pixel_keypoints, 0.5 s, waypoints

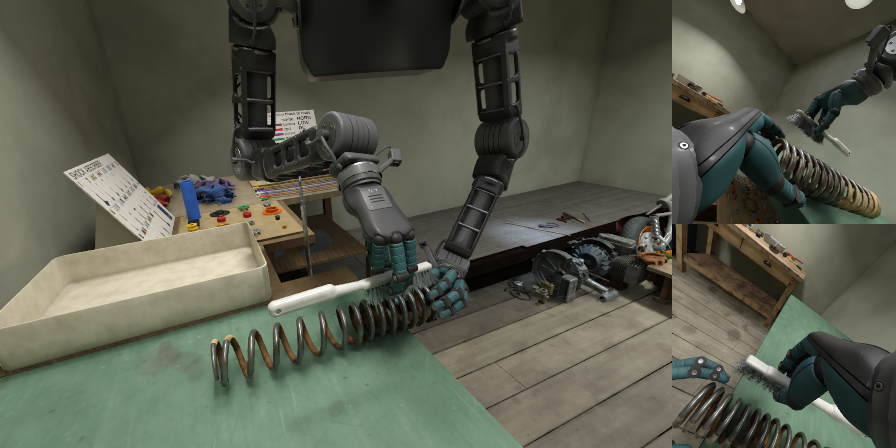R 79 81 453, 8 95 31, 32 27 -91, 12, tips 15 33 124, 24 59 125, 6 60 125, -10 43 56. L 138 130 552, -81 35 -47, -40 26 88, 84, tips 15 3 125, 21 -96 125, 4 -96 125, -13 -97 122. Base. Camera 1182, -7 -94 -35

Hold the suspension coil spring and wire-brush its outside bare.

R552461500551578488558588512t501515495i498491497m500493497r500500500 L621567500566611476592609529t500482500i500520500m500520500r500520500 B500500500
